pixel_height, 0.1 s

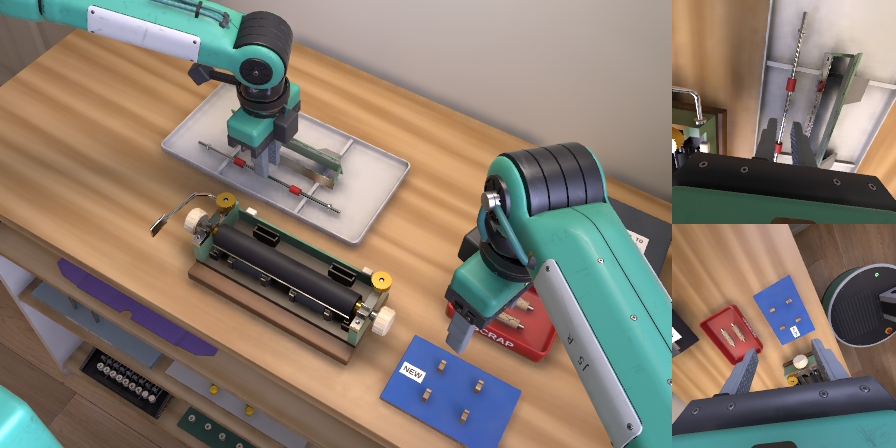R 184 621 336, 0 100 0, -75 0 -67, 70. L -63 765 661, 0 100 0, 50 0 86, 19. Base. Camera 812, 4 81 59, 100 -5 0

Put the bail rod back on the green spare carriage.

R483316191 L267170027500500500500 B500500500
